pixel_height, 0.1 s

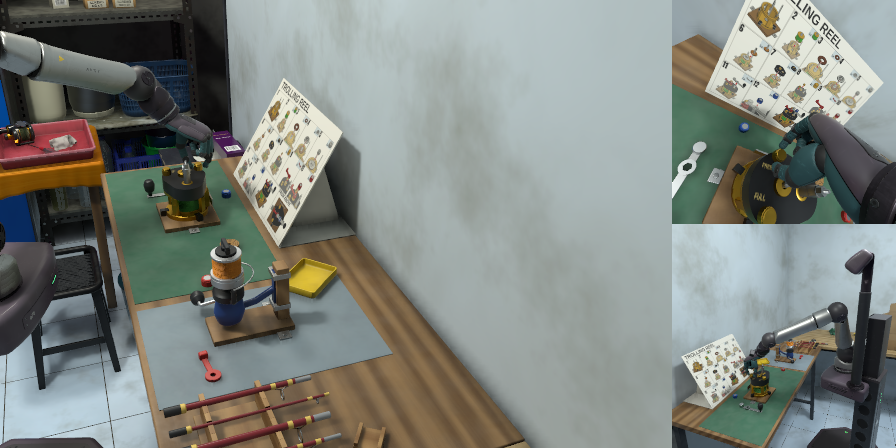R -317 665 1503, 0 100 0, 98 0 20, 11, tips 15 28 124, 17 66 125, 6 44 70, -10 41 63, -21 40 57. Base. Camera 794, 1 48 88, 100 -3 0

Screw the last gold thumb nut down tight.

R197162129500500500494t486505500i512495500m500500500r500500500l500500500
